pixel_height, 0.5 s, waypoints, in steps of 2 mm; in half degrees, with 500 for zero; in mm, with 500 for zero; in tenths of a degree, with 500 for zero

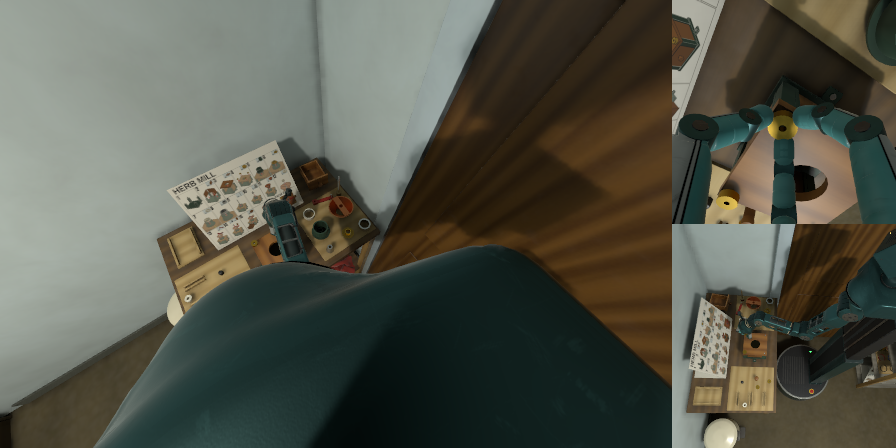R -209 793 390, -2 100 5, 59 5 -80, 20, tips 0 -19 152, 15 9 152, -16 9 152. Base. Camera 1702, 0 89 45, 100 0 0

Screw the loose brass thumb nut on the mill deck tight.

R282225456501455498513t500494500i506504500m494504500 B500500500
